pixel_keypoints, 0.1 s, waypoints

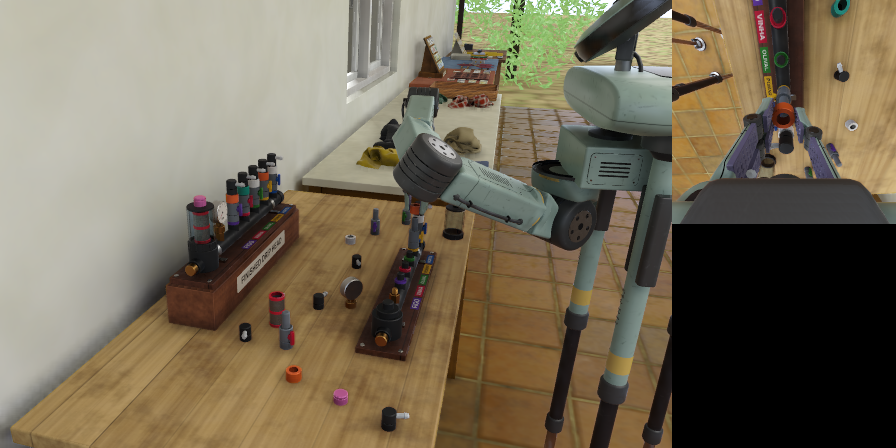R 195 -49 1439, -2 93 36, -94 -14 32, 26. Base. Camera 1459, 2 -93 -36

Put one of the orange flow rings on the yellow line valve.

R582404503586477504571474502 B500500500
